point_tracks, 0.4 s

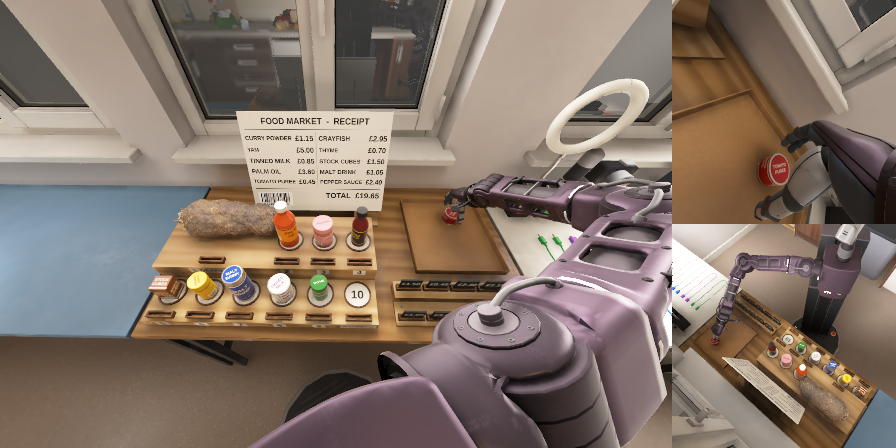R 383 -41 728, 19 62 76, -10 -76 64, 71, tips 13 -2 104, 20 81 105, 5 81 105, -9 34 55, -18 32 50. Base. Head -28 51. Camera 638, 0 -63 -77
0: (461.7, 182.4, 0.637)
1: (459.2, 220.9, 0.699)
2: (446.8, 200.6, 0.758)
3: (0.013, -0.002, 0.104)
4: (0.020, 0.081, 0.105)
5: (0.005, 0.081, 0.105)
6: (-0.009, 0.034, 0.055)
7: (-0.018, 0.032, 0.050)
base: (0.000, 0.000, 0.000)
head: (-0.486, 0.882)

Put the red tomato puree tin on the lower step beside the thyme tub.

0: (463.5, 179.6, 0.687)
1: (461.1, 215.5, 0.750)
2: (450.5, 196.6, 0.807)
5: (0.005, 0.082, 0.105)
head: (-0.485, 0.882)
